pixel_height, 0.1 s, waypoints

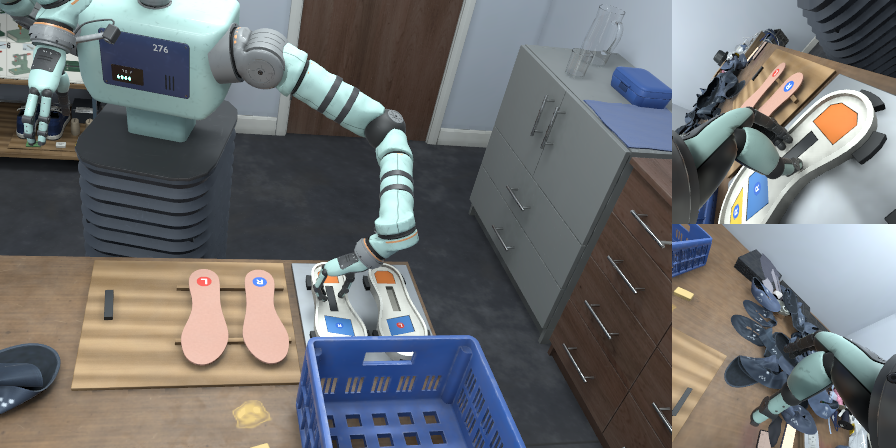R -360 550 936, 0 100 0, -10 0 -100, 81, tips 13 -10 103, 18 89 104, 3 90 105. L 139 921 1038, -1 100 0, 98 1 20, 23, tips 13 -21 105, 18 -56 106, 3 -56 105. Base. Camera 961, 9 58 81, 99 -16 0

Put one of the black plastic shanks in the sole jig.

R051123411500500500500 L332291045500500500493t500496499i500503499m501501499 B501500500
